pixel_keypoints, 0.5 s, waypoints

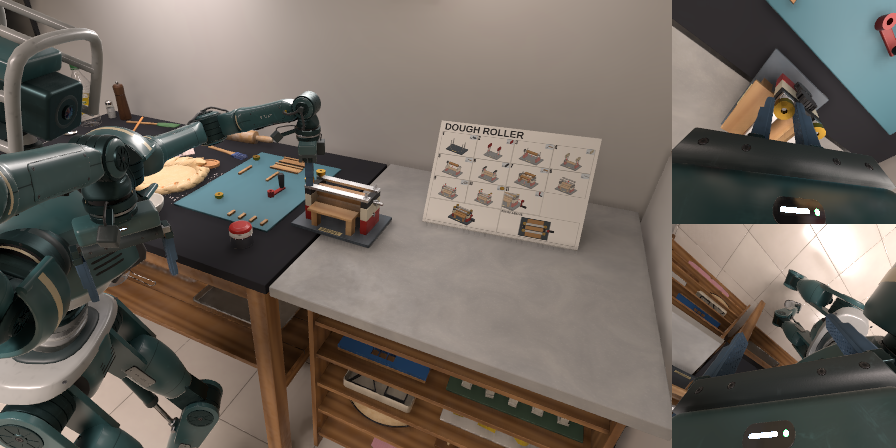R -324 88 695, 0 85 52, -83 29 -48, 110. L -74 -128 1220, 1 85 53, 0 -53 85, 27. Base. Camera 1573, 0 -85 -52

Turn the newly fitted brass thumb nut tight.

R280484500 L471371499474424505473439495 B500500500
